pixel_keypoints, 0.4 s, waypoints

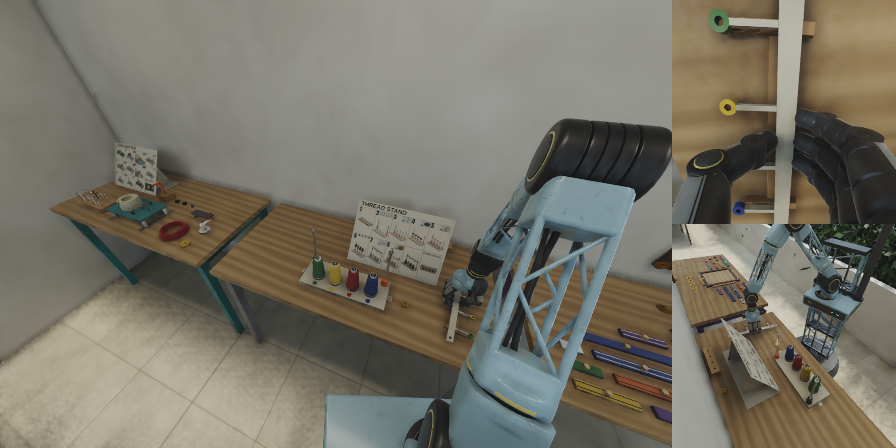R 495 313 912, -1 77 64, -86 -33 39, 17, tips 0 -19 174, 30 20 178, 0 21 178, -30 21 178. Base. Camera 827, 0 -77 -64

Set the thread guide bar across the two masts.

R637572455627603461622599457t500524489i500486495m500486495r500486495 B500500500
